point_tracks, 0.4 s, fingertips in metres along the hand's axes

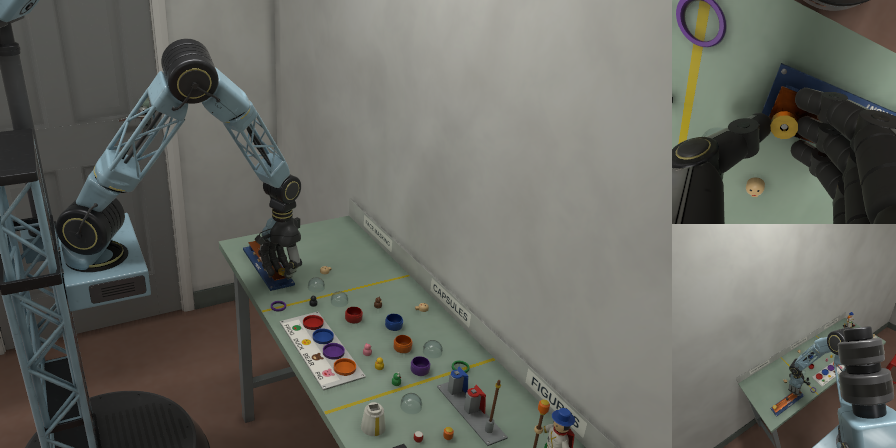R -161 135 2025, -3 87 49, -70 -36 61, 24, tips 0 -24 177, 30 19 178, 0 23 179, -30 19 178. Base. Camera 1138, 2 -88 -47
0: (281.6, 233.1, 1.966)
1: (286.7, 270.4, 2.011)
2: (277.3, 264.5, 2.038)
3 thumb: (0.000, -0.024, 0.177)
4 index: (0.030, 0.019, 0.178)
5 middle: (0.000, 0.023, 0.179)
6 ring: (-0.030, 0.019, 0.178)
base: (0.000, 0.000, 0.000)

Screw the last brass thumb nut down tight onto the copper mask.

0: (280.7, 233.1, 1.966)
1: (281.2, 270.2, 2.011)
2: (281.6, 264.9, 2.037)
3 thumb: (0.000, -0.025, 0.176)
4 index: (0.030, 0.024, 0.178)
5 middle: (0.000, 0.021, 0.177)
6 ring: (-0.030, 0.024, 0.178)
base: (0.000, 0.000, -0.002)
